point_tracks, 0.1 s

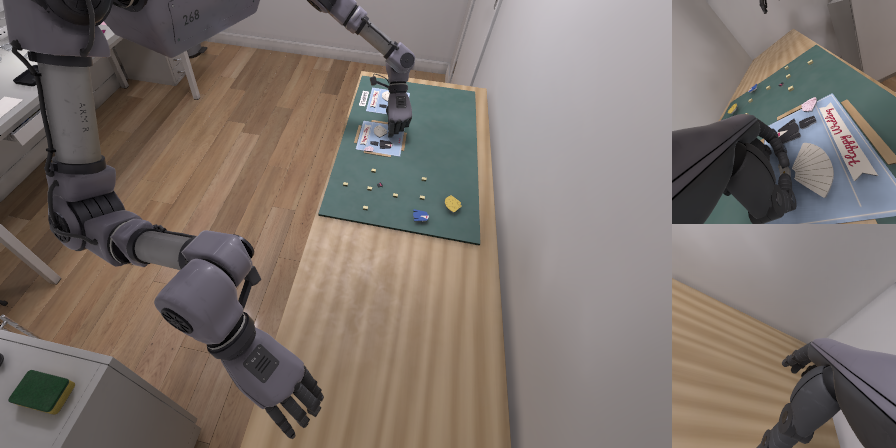R -82 247 582, -3 61 79, 84 44 -31, 96, tips 15 -12 123, 26 105 124, 5 106 125, -16 106 122, -40 102 103. L 191 -315 1290, -3 62 79, -8 -79 61, 2, tips 15 -32 109, 22 -55 110, 5 -44 65, -12 -41 58, -27 -39 52. Base. Camera 1654, 3 -61 -79
0: (275.9, 354.5, 0.488)
1: (254.7, 359.4, 0.600)
2: (313.6, 401.2, 0.565)
3: (0.015, -0.012, 0.123)
4: (0.026, 0.105, 0.124)
5: (0.005, 0.106, 0.125)
6: (-0.016, 0.106, 0.122)
7: (-0.040, 0.102, 0.103)
10: (395.1, 103.2, 1.196)
11: (389.1, 131.1, 1.297)
12: (390.2, 135.1, 1.283)
13: (0.015, -0.032, 0.109)
14: (0.022, -0.055, 0.110)
15: (0.005, -0.044, 0.065)
16: (-0.012, -0.041, 0.058)
17: (-0.027, -0.039, 0.052)
base: (0.000, 0.000, 0.000)

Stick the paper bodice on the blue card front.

0: (275.7, 354.7, 0.488)
1: (254.6, 359.4, 0.600)
2: (313.5, 401.3, 0.564)
10: (394.3, 104.5, 1.200)
11: (388.5, 132.3, 1.301)
12: (389.4, 135.9, 1.289)
13: (0.016, -0.037, 0.106)
14: (0.022, -0.050, 0.107)
16: (-0.011, -0.041, 0.058)
17: (-0.027, -0.038, 0.053)
